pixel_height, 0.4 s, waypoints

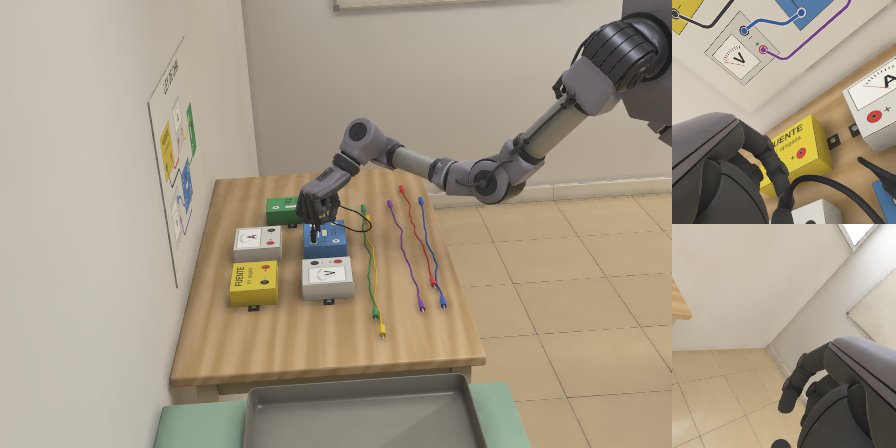R 584 708 2183, -8 98 20, -56 -21 80, 11, tips 16 28 108, 23 65 109, 5 44 74, -11 40 66, -27 38 59. L -87 802 1711, -6 98 -17, 94 12 33, 0, tips 14 -36 108, 22 -56 110, 5 -45 63, -12 -43 56, -28 -40 51. Base. Camera 918, -2 42 91, 100 6 0

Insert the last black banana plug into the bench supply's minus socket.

R569104209500500500500t500499500i500501500m500500500r500500500l500500499 L271235121548495505500t504484492i499515490m500500500r500501501l500501501 B500500500
